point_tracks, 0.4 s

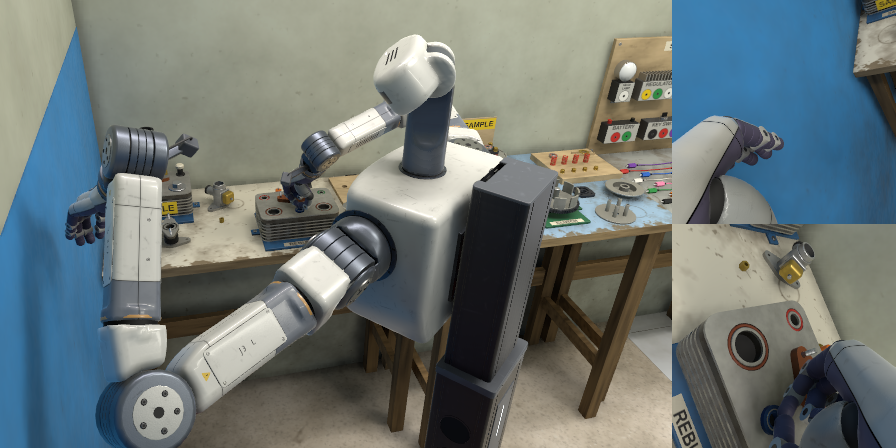R -91 -42 1596, 15 79 60, -72 -33 61, 0, tips 17 40 106, 19 51 107, 6 43 73, -10 40 65, -21 39 58. L -339 35 964, -3 85 52, 79 34 -51, 96, tips 15 12 123, 21 -106 124, 4 -106 125, -13 -107 122, -28 -104 102. Base. Camera 879, 3 -86 -52
0: (290.9, 167.6, 1.524)
1: (302.5, 207.9, 1.590)
2: (297.3, 205.5, 1.602)
3: (0.017, 0.040, 0.106)
4: (0.019, 0.051, 0.107)
5: (0.006, 0.043, 0.073)
6: (-0.010, 0.040, 0.065)
7: (-0.021, 0.039, 0.058)
10: (104.9, 176.9, 0.901)
11: (140.9, 259.4, 0.934)
12: (95.2, 232.6, 0.993)
13: (0.015, 0.012, 0.123)
14: (0.021, -0.106, 0.124)
15: (0.004, -0.106, 0.125)
16: (-0.013, -0.107, 0.122)
17: (-0.028, -0.104, 0.102)
base: (0.000, 0.000, 0.000)

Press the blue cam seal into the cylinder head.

0: (298.9, 165.5, 1.534)
1: (301.8, 208.8, 1.591)
2: (296.3, 205.9, 1.603)
3: (0.018, 0.042, 0.105)
4: (0.019, 0.048, 0.106)
5: (0.006, 0.043, 0.069)
6: (-0.010, 0.041, 0.061)
7: (-0.021, 0.040, 0.056)
10: (105.1, 176.8, 0.901)
11: (141.1, 259.2, 0.934)
12: (95.4, 232.5, 0.993)
